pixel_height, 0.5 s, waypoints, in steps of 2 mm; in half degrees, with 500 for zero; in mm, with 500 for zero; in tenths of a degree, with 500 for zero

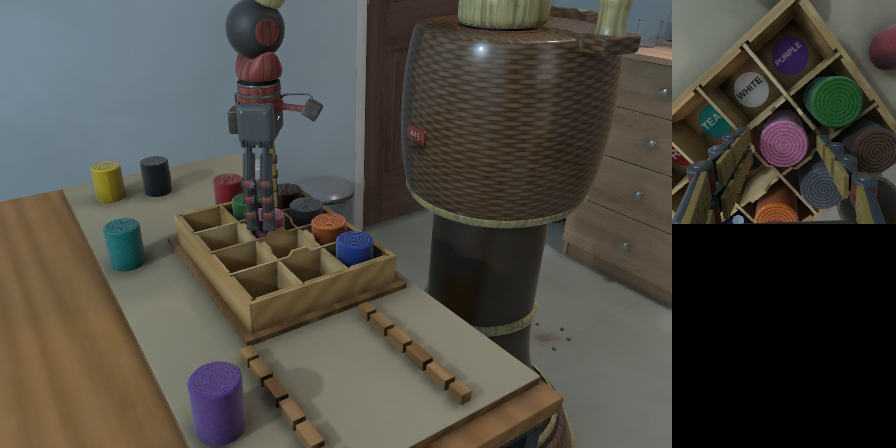R -114 396 839, 0 100 0, 10 0 99, 75. Base. Camera 1257, 0 45 89, 100 0 0

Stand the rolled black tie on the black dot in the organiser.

R253182447500500500500 B500500500
